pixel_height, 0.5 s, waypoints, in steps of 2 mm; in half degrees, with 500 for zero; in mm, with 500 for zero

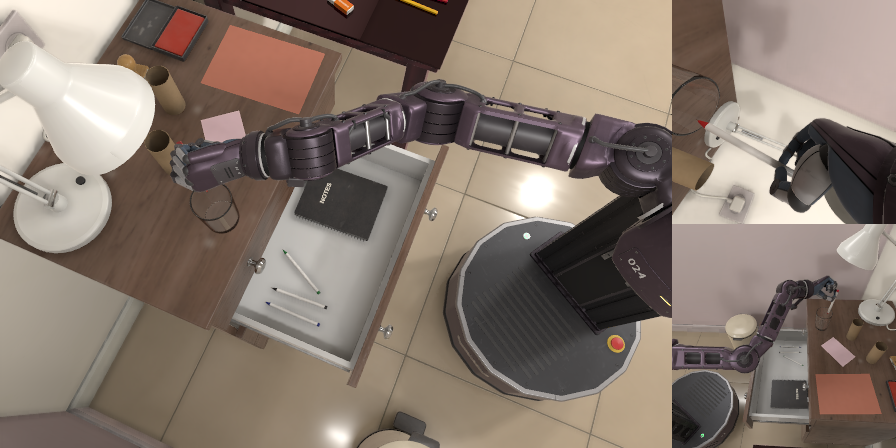R -227 654 319, -74 34 58, -65 -13 -75, 0, tips 14 28 90, 16 43 92, 6 37 54, -9 36 48, -19 35 44. Camera 1657, 0 95 31, 100 0 0

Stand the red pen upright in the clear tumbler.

R191170473t500504498i501496497m500500499r500500499l501500500
